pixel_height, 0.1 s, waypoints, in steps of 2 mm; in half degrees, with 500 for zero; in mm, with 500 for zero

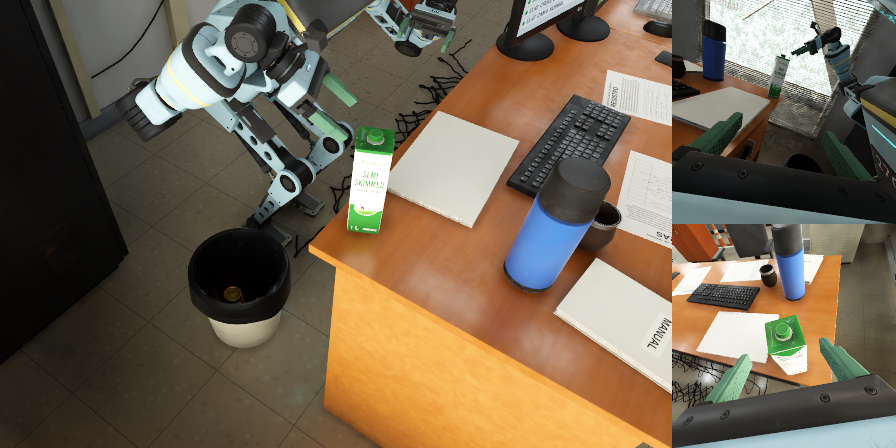R 46 561 748, 76 64 -12, -17 1 -99, 94. L 263 689 1258, -37 7 -93, -93 -7 36, 110. Camera 1573, 4 75 66, 100 -5 0

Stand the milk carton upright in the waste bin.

R365109517500494507500 L421039443
